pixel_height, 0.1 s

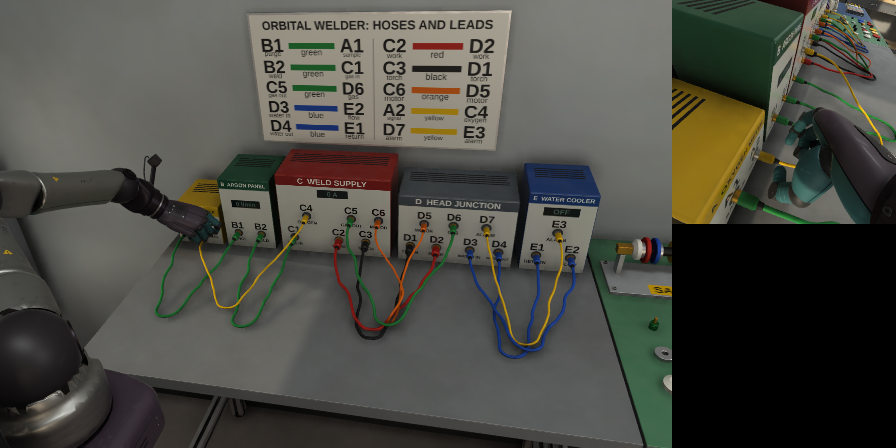R -359 702 1120, 9 90 43, 98 0 -20, 18, tips 17 23 108, 17 70 109, 6 44 75, -10 41 66, -22 40 59. Base. Camera 761, -3 53 85, 100 5 0

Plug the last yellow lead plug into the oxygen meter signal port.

R190224111500500500526t498481516i498517515m500500500r500500500l501500500 B500500500
